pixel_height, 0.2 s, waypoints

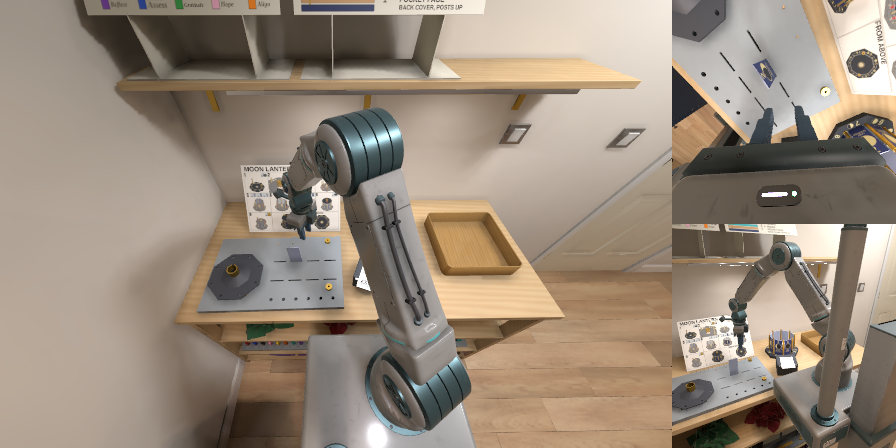R -108 615 500, 0 100 1, 41 -1 91, 30. Base. Head -1 49. Camera 811, 0 75 66, 100 0 0

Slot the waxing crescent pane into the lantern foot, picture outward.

R295235185499466500500 B500500501 E500500
